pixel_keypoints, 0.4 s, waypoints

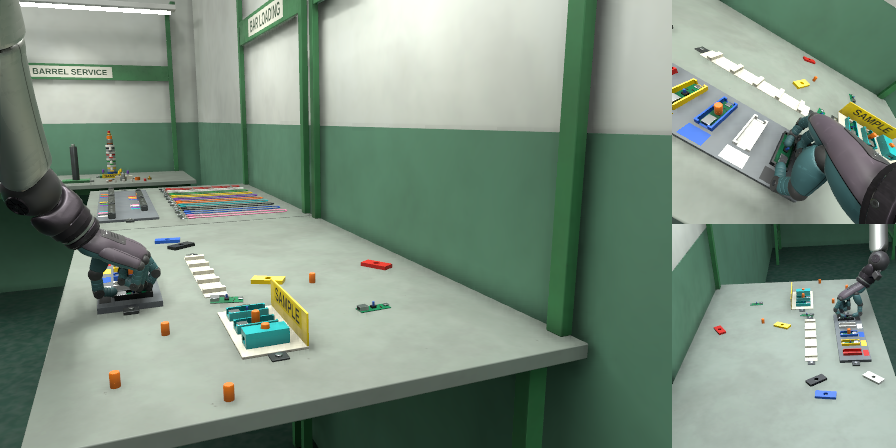R -349 121 926, -6 92 39, 91 -11 41, 16, tips 17 25 107, 17 66 108, 6 45 63, -10 43 56, -22 41 51. Base. Camera 302, -1 -98 -19

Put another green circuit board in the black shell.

R290488496282591494309585497t499495499i499508499m500499505r500498504l500500503 B500500500
